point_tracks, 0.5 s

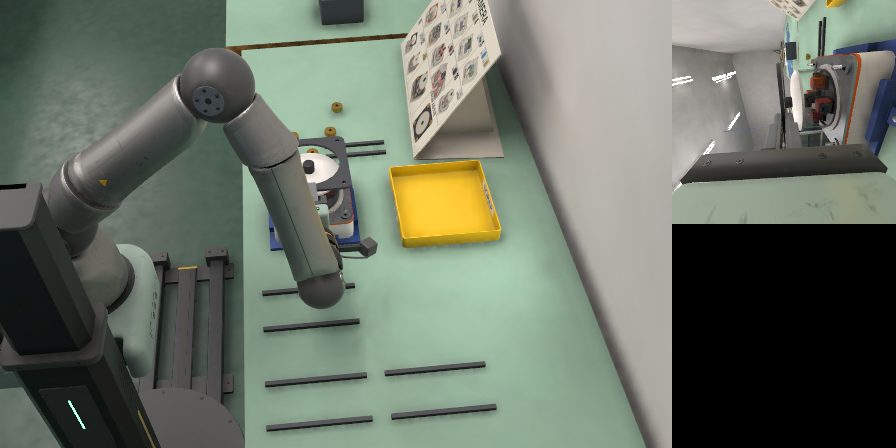R -45 -58 1368, -10 -69 72, 3 72 70, 4. Base. Camera 1912, -3 -68 -74
0: (315.2, 238.0, 1.282)
1: (309.7, 185.9, 1.360)
2: (310.4, 195.8, 1.376)
base: (0.000, 0.000, 0.000)

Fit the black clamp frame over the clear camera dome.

0: (315.1, 241.4, 1.288)
1: (309.6, 190.3, 1.367)
2: (310.2, 198.6, 1.381)
